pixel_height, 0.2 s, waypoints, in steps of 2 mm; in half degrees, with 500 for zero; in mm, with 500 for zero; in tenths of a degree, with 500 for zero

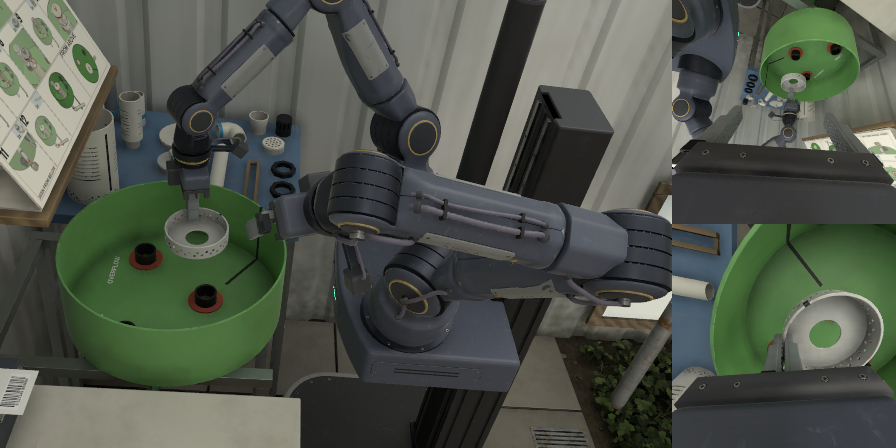R -166 842 1032, 0 100 1, 30 0 -95, 2. L 23 567 694, -26 73 63, -92 0 -39, 110. Base. Camera 1749, 8 63 77, 99 -13 0

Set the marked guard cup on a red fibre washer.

R195255422499488501498 L296223591 B499500500
